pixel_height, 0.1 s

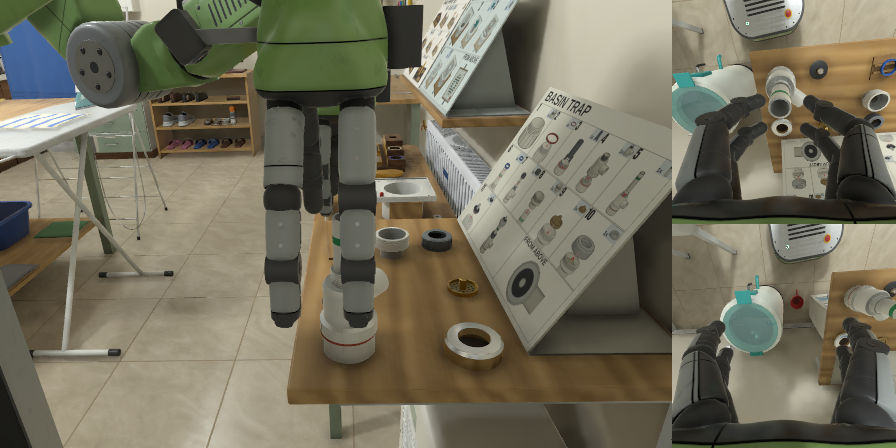R -7 129 277, 0 100 0, 5 0 100, 126, tips 18 -74 147, 18 74 147, -18 74 147, -18 -74 147. L 5 184 507, 0 100 2, 13 -2 99, 41, tips 19 29 147, 18 -28 147, -18 -28 146, -18 28 146. Base. Camera 394, -1 40 92, 100 3 0

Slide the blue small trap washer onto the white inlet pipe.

R329236264 L344175223500516500501t500500500i500500500m500500500r500500500 B500500500
